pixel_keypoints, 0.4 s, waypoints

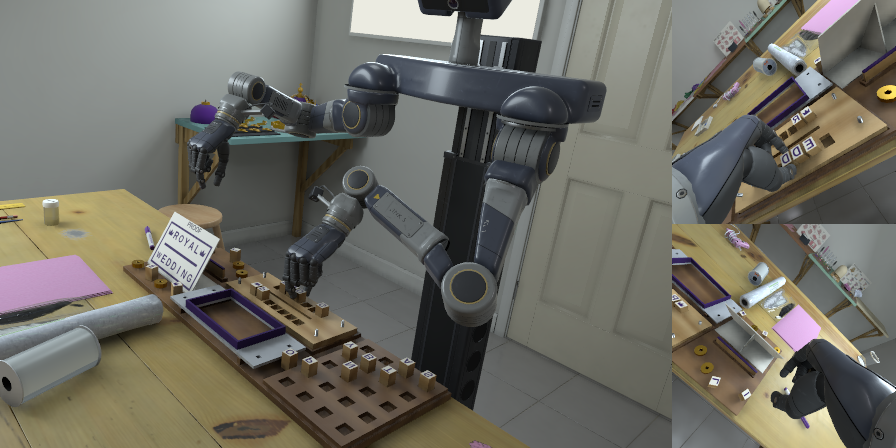R -287 -96 1289, -10 94 32, -61 19 -77, 13, tips 15 27 124, 15 67 126, 7 43 74, -10 40 66, -22 39 60. L -70 131 1104, -14 95 27, 73 -9 68, 7, tips 16 -32 125, 15 -63 125, 7 -45 64, -10 -42 57, -22 -41 52. Base. Camera 530, 10 -94 -32

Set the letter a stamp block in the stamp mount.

R376357500379434498369437502t500500500i500500500m500500500r500500500l500500500 L474500491473586493460590489t500505500i500497500m500501503r500500502l501502502 B500500500
